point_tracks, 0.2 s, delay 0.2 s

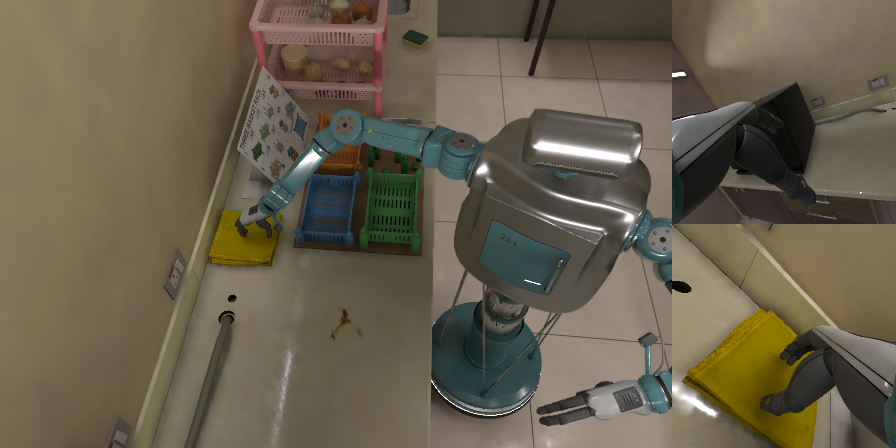R -254 32 1682, 6 58 81, -99 -7 12, 63, tips 15 8 124, 21 86 126, 4 86 125. L 426 338 985, -47 39 79, 83 -10 55, 96, tips 15 12 123, 21 -106 124, 4 -106 125. Base. Camera 1418, -6 -58 -81
0: (248.3, 210.4, 1.584)
1: (268.2, 233.8, 1.677)
2: (242.8, 232.0, 1.687)
3: (0.015, 0.008, 0.124)
4: (0.021, 0.086, 0.126)
5: (0.004, 0.086, 0.125)
10: (620.6, 395.3, 0.890)
11: (580.6, 394.9, 1.017)
12: (543.7, 413.0, 0.953)
13: (0.015, 0.012, 0.123)
14: (0.021, -0.106, 0.124)
15: (0.004, -0.106, 0.125)
base: (0.000, 0.000, 0.000)

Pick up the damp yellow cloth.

0: (248.6, 212.0, 1.588)
1: (268.5, 235.2, 1.681)
2: (243.0, 233.4, 1.691)
3: (0.015, 0.007, 0.125)
4: (0.021, 0.087, 0.125)
10: (620.6, 395.2, 0.890)
11: (580.6, 394.8, 1.016)
12: (543.7, 412.9, 0.953)
